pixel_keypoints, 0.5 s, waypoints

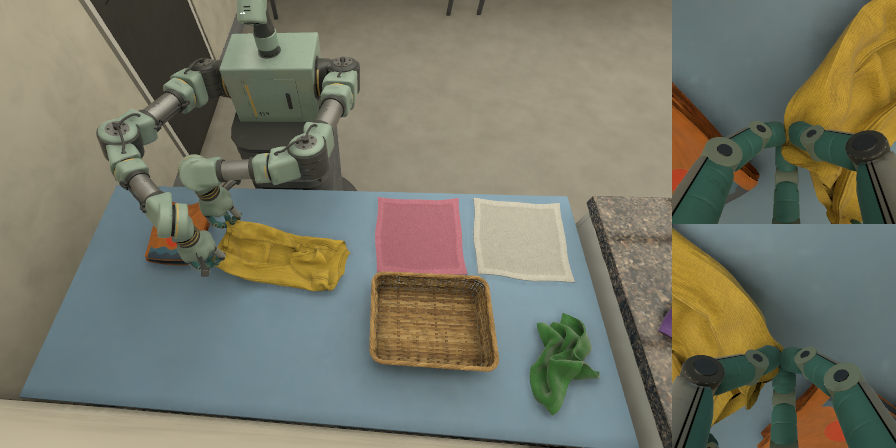R -355 108 1019, 7 49 87, -100 2 7, 0, tips 0 -11 146, 4 2 148, -5 3 148. L -327 -9 1084, 7 49 87, 98 12 -14, 2, tips 0 12 145, 6 -2 148, -9 -2 148. Base. Camera 1835, -7 -49 -87

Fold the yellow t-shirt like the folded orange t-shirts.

R373519456401549458377549463t500530479i462478458m538478459 L391450459416487461394483466t500471480i462521459m540520460 B500500500
